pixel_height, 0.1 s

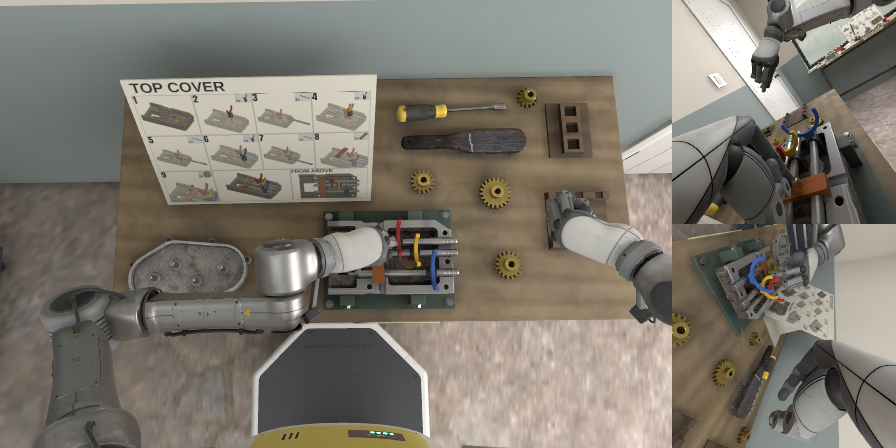R 386 857 189, 16 68 72, -98 2 20, 6, tips 16 35 134, 17 67 136, 7 47 80, -11 44 71. L 74 961 114, 33 94 7, -89 33 -31, 0, tips 22 -48 87, 19 -51 134, 6 -47 80, -11 -43 72. Base. Camera 1051, -1 98 18, 100 1 0

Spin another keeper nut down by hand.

R568204195500500500501t500500500i499500500m500500500r500500500 L380262090t500500501i500500500m500500500r500500500 B500500500
